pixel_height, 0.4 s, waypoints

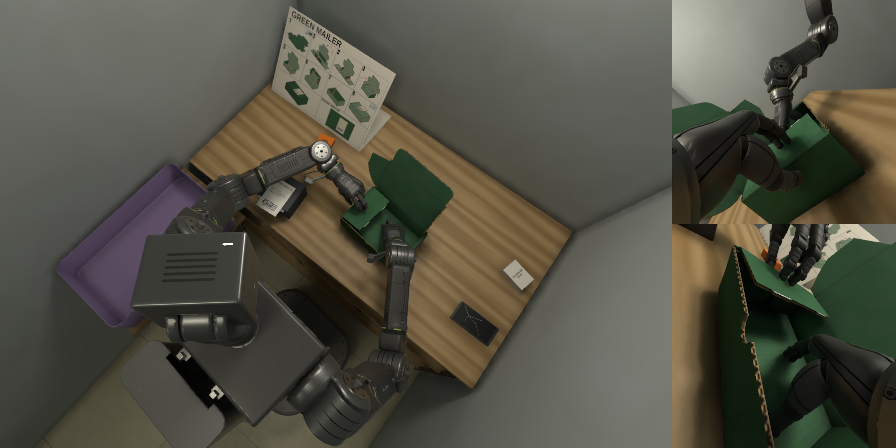R 171 1191 343, 1 100 3, 0 -3 100, 81, tips 13 -10 102, 20 88 104, 5 89 105, -8 34 56, -18 33 50. L 69 1125 437, 35 88 -33, -64 48 60, 39, tips 13 -15 104, 20 -65 106, 5 -67 106, -8 -34 55, -18 -33 50. Base. Camera 1223, 1 95 32, 100 -1 0

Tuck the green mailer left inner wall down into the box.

R384240018496500501490t499505501i500500500m501500502r500500500l500500500 L355205085520500522471t501483496i499511498m500511498r500500499l500500498 B500500500
